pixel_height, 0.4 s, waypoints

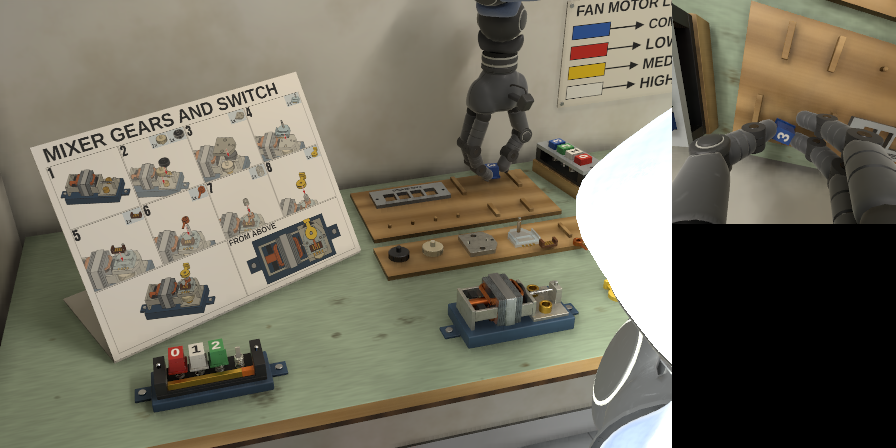R 255 615 1266, 1 100 0, -92 1 -40, 19, tips 0 -20 177, 15 24 178, -15 18 180. Base. Camera 662, -2 50 87, 100 5 0

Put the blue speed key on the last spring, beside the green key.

R480148095518484500486t500508497i500500500m500487495 B500500500
